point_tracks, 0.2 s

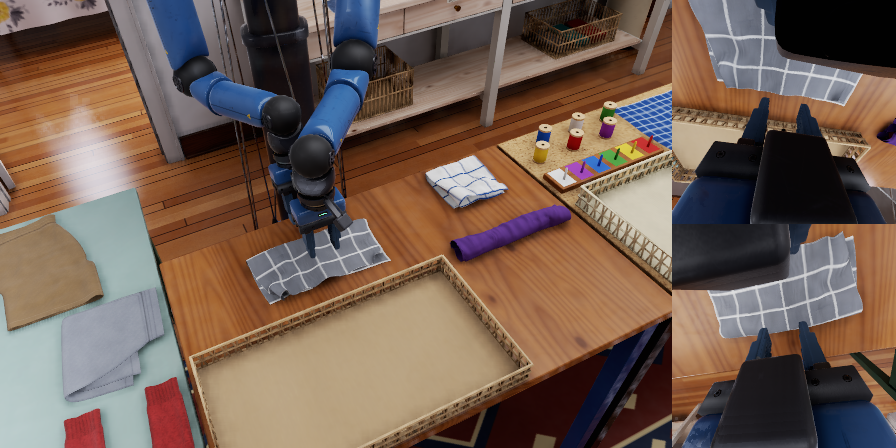R -69 -23 1138, 16 84 52, -91 33 -24, 42. L -27 43 1065, 7 71 70, 92 -32 24, 41. Base. Camera 872, -7 -71 -70
0: (291.7, 162.0, 1.075)
1: (316.3, 207.6, 1.145)
2: (289.6, 216.8, 1.130)
10: (316.2, 199.9, 0.982)
11: (335.8, 239.2, 1.073)
12: (307.6, 249.4, 1.058)
base: (0.000, 0.000, 0.000)

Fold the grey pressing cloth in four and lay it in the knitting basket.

0: (292.9, 169.7, 1.089)
1: (317.2, 214.2, 1.159)
2: (290.9, 223.4, 1.144)
10: (317.2, 207.7, 0.995)
11: (336.4, 246.0, 1.086)
12: (308.6, 256.1, 1.072)
